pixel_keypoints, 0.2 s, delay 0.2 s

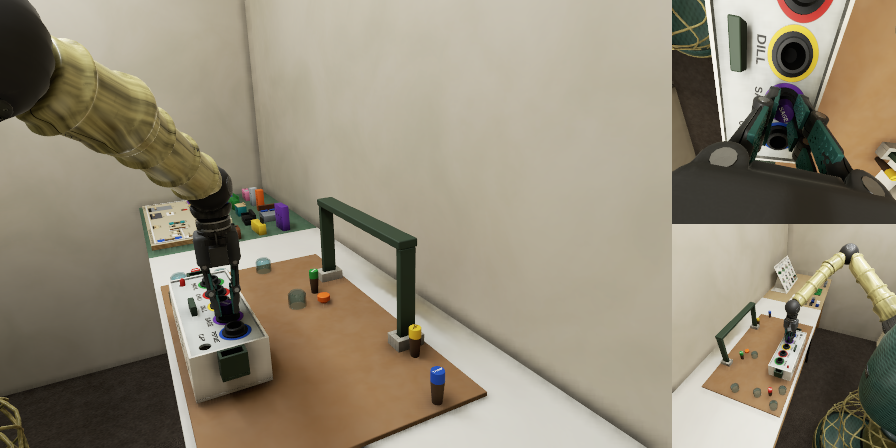R -219 153 889, 7 95 29, 95 -15 27, 21. Base. Camera 538, -5 -95 -30

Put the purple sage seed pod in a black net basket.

R381532500376621499403613502 B500500500
